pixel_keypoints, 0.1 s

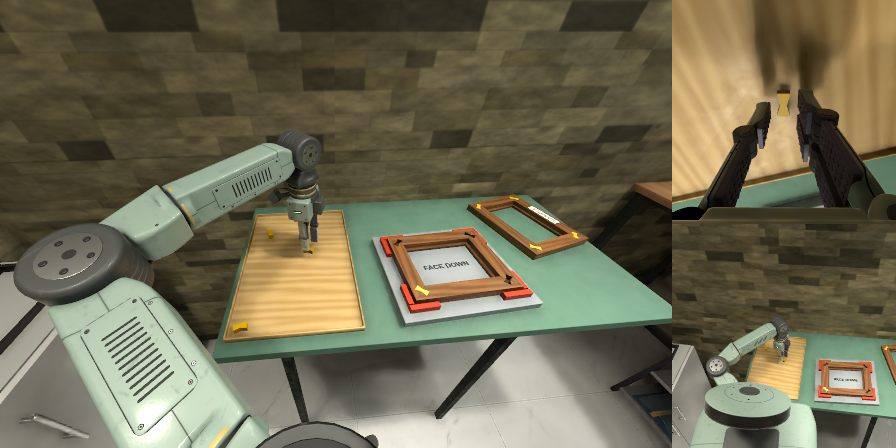R -76 42 653, 0 78 63, 21 -61 76, 26. Base. Camera 490, 0 -78 -62

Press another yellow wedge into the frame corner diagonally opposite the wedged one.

R467466499468531500473514500
